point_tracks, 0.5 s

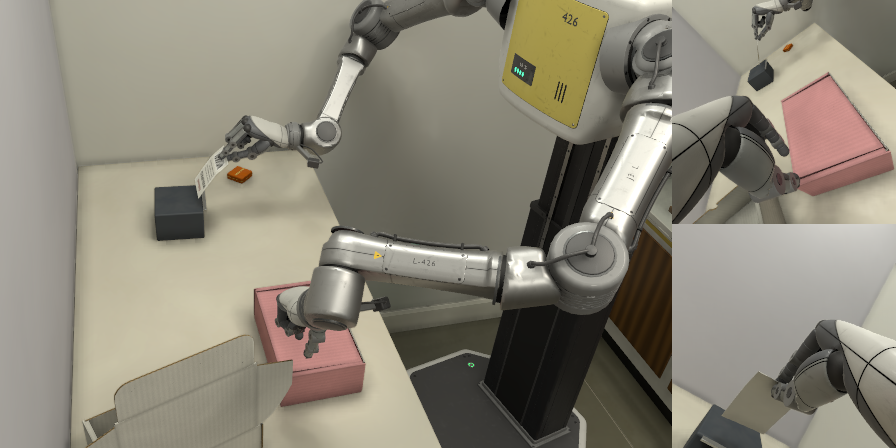R -251 -155 1635, -83 53 18, -52 -61 -60, 0, tips 18 45 133, 19 56 136, 7 48 68, -11 46 60. L -54 199 1218, -9 78 62, 44 59 -68, 13, tips 15 -30 134, 17 -71 135, 7 -47 80, -11 -43 71. Base. Camera 1037, 7 -81 -58
0: (267.5, 125.5, 1.613)
1: (227.2, 157.7, 1.641)
2: (221.8, 151.8, 1.629)
3: (0.018, 0.045, 0.133)
4: (0.019, 0.056, 0.136)
5: (0.007, 0.048, 0.068)
6: (-0.011, 0.046, 0.060)
10: (307.9, 289.1, 1.143)
11: (307.1, 347.2, 1.207)
12: (299.1, 333.5, 1.229)
13: (0.015, -0.030, 0.134)
14: (0.017, -0.071, 0.135)
15: (0.007, -0.047, 0.080)
16: (-0.011, -0.043, 0.071)
base: (0.000, 0.000, 0.000)

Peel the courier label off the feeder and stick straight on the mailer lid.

0: (291.4, 150.2, 1.531)
1: (249.3, 184.7, 1.557)
2: (243.5, 178.7, 1.545)
3: (0.019, 0.062, 0.126)
4: (0.022, 0.035, 0.126)
10: (307.5, 294.5, 1.145)
11: (306.4, 352.4, 1.208)
12: (299.9, 338.2, 1.232)
13: (0.015, -0.029, 0.134)
14: (0.016, -0.072, 0.135)
15: (0.007, -0.047, 0.081)
16: (-0.011, -0.043, 0.072)
